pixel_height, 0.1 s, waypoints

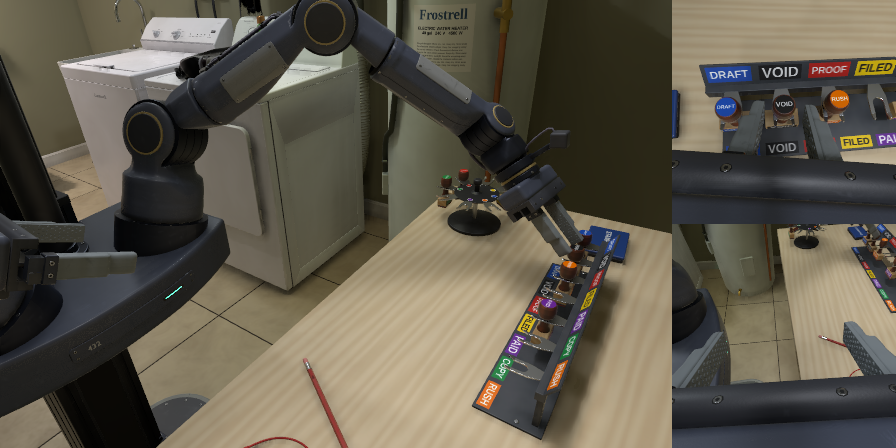R -271 245 409, 59 45 67, 77 -5 -64, 110. L 347 411 623, 51 70 -51, -71 0 -70, 36. Camera 512, -3 49 87, 100 6 0

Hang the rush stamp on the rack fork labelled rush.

R093246267500500500500 L550228127500499500500
